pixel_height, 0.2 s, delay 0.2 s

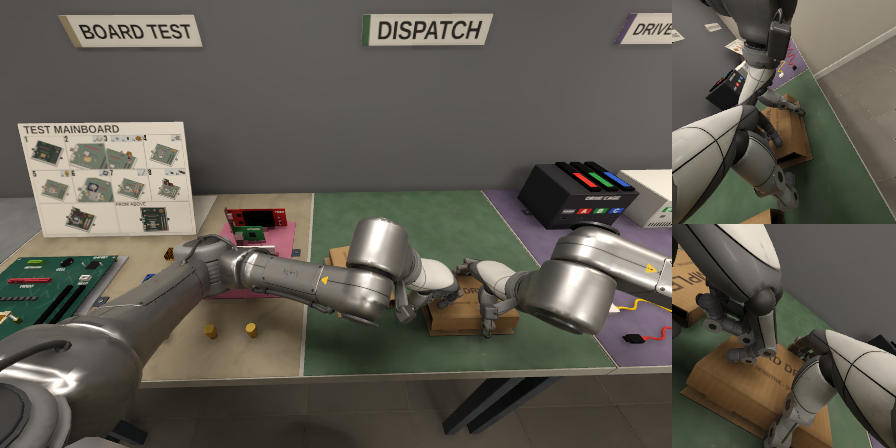R 285 502 321, 0 100 6, -2 -6 100, 104, tips 8 -16 130, 25 115 132, 7 115 132, -11 115 129. L 178 476 283, 5 100 2, -96 5 -28, 27, tips 15 -20 122, 16 -81 124, 6 -47 80, -11 -43 72. Base. Camera 521, 0 66 75, 100 0 0

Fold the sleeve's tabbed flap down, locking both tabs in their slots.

R468300018499500500488t496528502i499476507m500486504r501498501 L426310044500500500500t500500500i500500500m500500500r500501500 B500500500
